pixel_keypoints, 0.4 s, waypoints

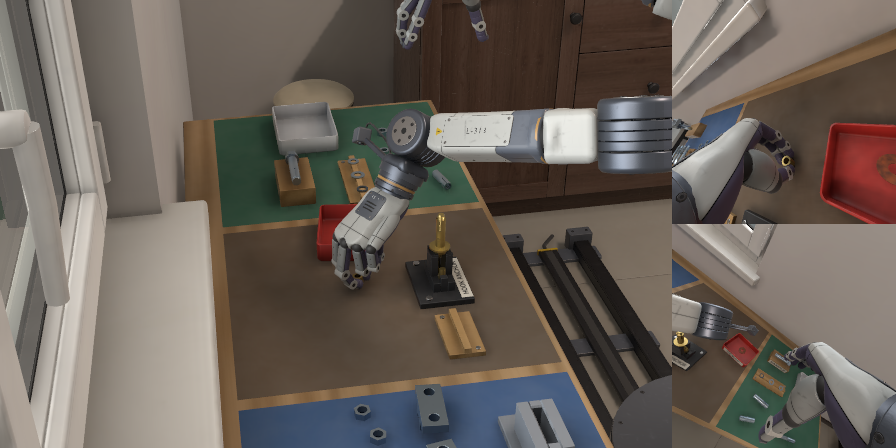R 166 -285 1524, 3 85 53, -99 10 -10, 96, tips 15 -12 123, 21 106 124, 4 106 125, -13 107 122, -28 104 102. L 34 76 1471, 3 85 53, 76 -37 54, 7, tips 15 -36 124, 24 -59 125, 6 -57 124, -10 -40 60, -21 -40 54. Camera 867, -3 -85 -53

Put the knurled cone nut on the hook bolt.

L530431483536534483526542484t501489497i499507498m501505498r500499498l500499498
